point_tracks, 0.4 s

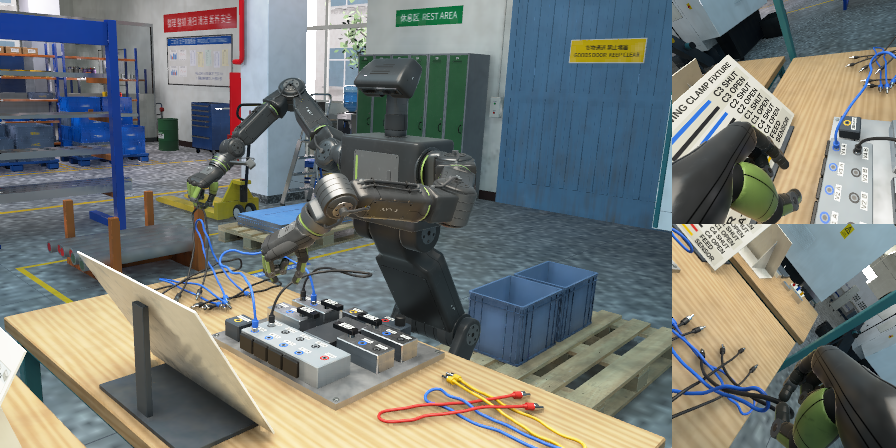R -412 -43 1863, -23 96 15, -53 1 -85, 0, tips 17 34 107, 19 50 108, 7 45 63, -10 43 56, -22 42 51. L -101 106 1221, 1 86 51, 100 4 -9, 15, tips 15 -26 124, 15 -68 126, 6 -43 74, -10 -40 66, -21 -39 60. Base. Camera 612, 3 -97 -23
0: (206.7, 170.3, 1.844)
1: (201.3, 208.9, 1.872)
2: (196.6, 208.9, 1.855)
3: (0.017, 0.034, 0.107)
4: (0.019, 0.050, 0.108)
5: (0.007, 0.045, 0.063)
6: (-0.010, 0.043, 0.056)
7: (-0.022, 0.042, 0.051)
10: (280.9, 224.5, 1.160)
11: (292.7, 277.1, 1.219)
12: (275.5, 276.2, 1.222)
13: (0.015, -0.026, 0.124)
14: (0.015, -0.068, 0.126)
15: (0.006, -0.043, 0.074)
16: (-0.010, -0.040, 0.066)
17: (-0.021, -0.039, 0.060)
base: (0.000, 0.000, 0.000)

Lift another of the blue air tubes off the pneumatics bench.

0: (209.0, 150.9, 1.809)
1: (199.9, 190.3, 1.828)
2: (195.7, 189.6, 1.810)
3: (0.018, 0.042, 0.103)
4: (0.021, 0.042, 0.103)
7: (-0.021, 0.041, 0.051)
10: (281.0, 224.6, 1.160)
11: (292.8, 277.1, 1.219)
12: (275.5, 276.2, 1.222)
13: (0.015, -0.026, 0.125)
15: (0.006, -0.044, 0.074)
16: (-0.010, -0.040, 0.065)
